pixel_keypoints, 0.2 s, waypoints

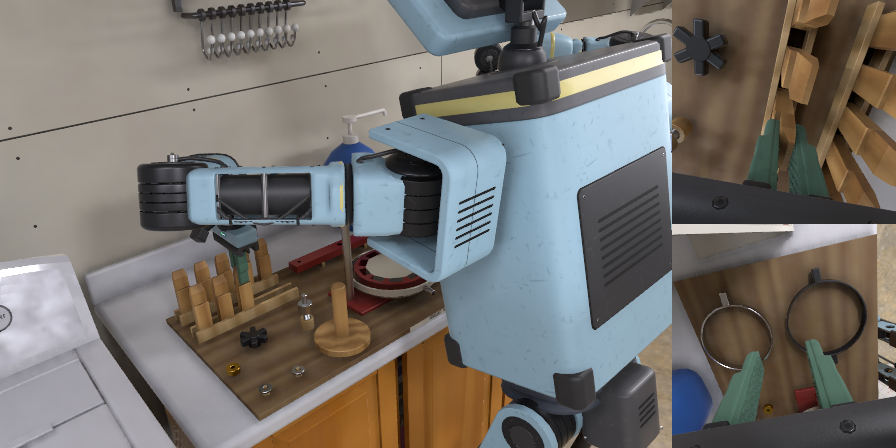R 386 -218 1415, 8 91 41, 63 27 -73, 38. L -201 109 1160, 7 90 42, -62 -30 73, 10. Base. Camera 679, -8 -91 -42

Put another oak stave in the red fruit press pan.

R649303500 L396478489402553487406558492 B500500500
